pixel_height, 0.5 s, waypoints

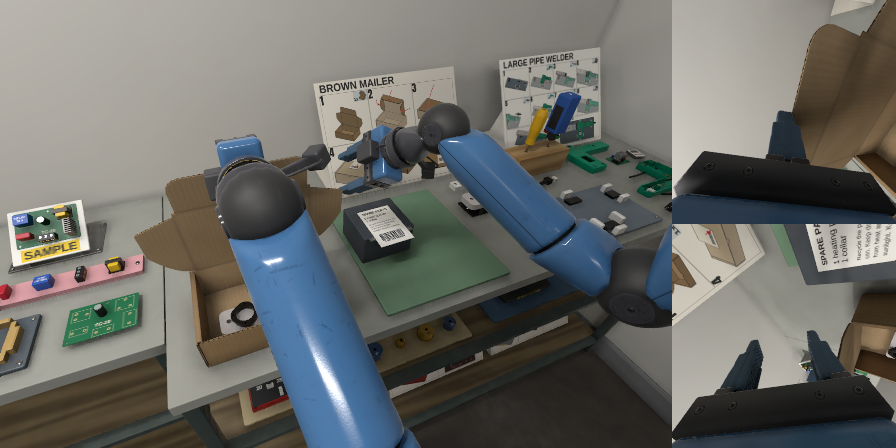R 24 373 581, -62 64 45, 2 59 -81, 59. L -145 266 440, -35 32 88, 12 95 -30, 0. Base. Camera 566, 0 66 75, 100 -1 0

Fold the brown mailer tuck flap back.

R345172192500500500500 L247206236498500499500 B500500500
